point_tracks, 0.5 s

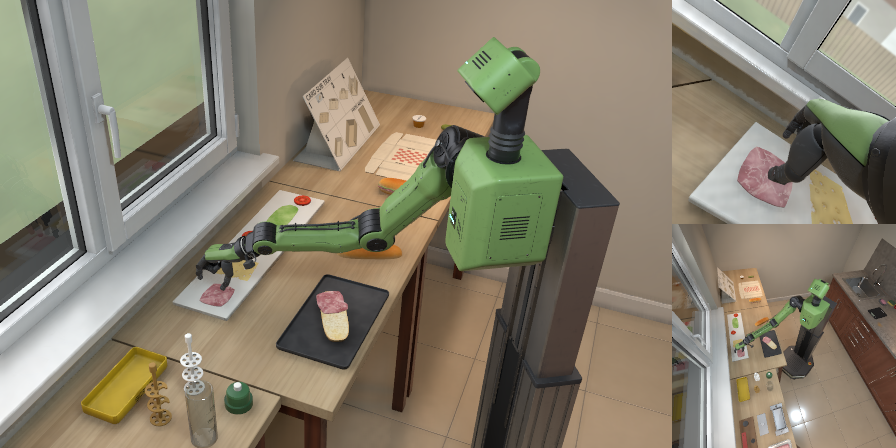R -337 154 1972, -29 78 55, -91 -41 10, 35, tips 15 13 125, 16 81 126, 6 44 74, -10 40 66. Base. Camera 1281, 2 -84 -55
0: (220.1, 245.8, 1.906)
1: (219.9, 283.8, 1.969)
2: (202.0, 275.4, 1.974)
3: (0.015, 0.013, 0.125)
4: (0.016, 0.081, 0.126)
5: (0.006, 0.044, 0.074)
6: (-0.010, 0.040, 0.066)
base: (0.000, 0.000, 0.000)

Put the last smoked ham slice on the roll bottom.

0: (219.0, 247.2, 1.912)
1: (219.3, 285.0, 1.976)
2: (201.5, 276.8, 1.981)
4: (0.016, 0.080, 0.125)
